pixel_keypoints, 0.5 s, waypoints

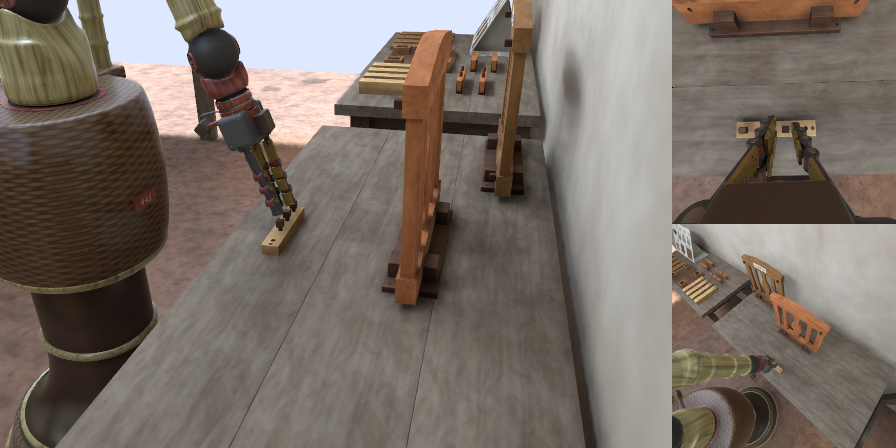R -106 -43 1085, 34 86 38, -23 47 -85, 24. Base. Camera 553, -2 -88 -47

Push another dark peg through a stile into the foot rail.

R416395510446475509439491509 B500500500
